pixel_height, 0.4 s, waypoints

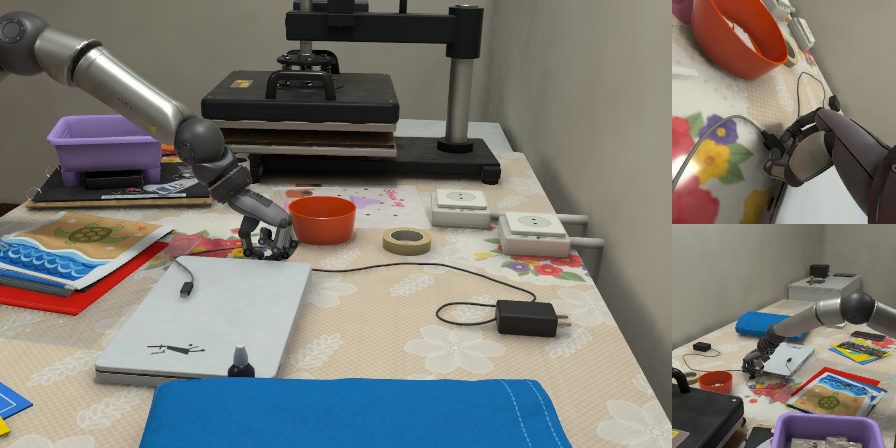R -89 422 956, 0 100 -8, 100 -1 -9, 8, tips 17 24 92, 15 50 92, 5 38 53, -9 36 46. Camera 430, 1 35 94, 100 -2 0

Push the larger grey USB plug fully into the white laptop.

R271259008500500500492t498514492i502489493m500500500r500500500
